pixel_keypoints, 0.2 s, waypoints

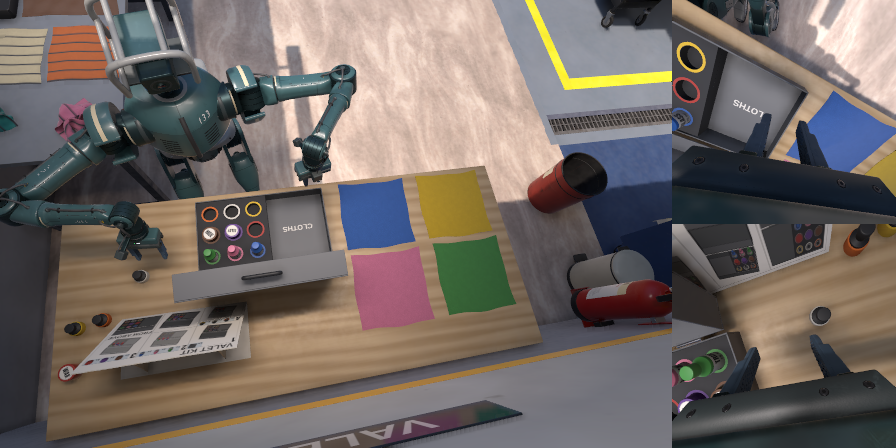R -598 103 1104, -7 61 79, -99 4 -12, 70. L -85 -152 1188, -10 33 94, 91 -35 22, 36. Base. Camera 1287, 10 -31 -94

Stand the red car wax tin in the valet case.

R286525489316559487286560486 L476408499 B500500500
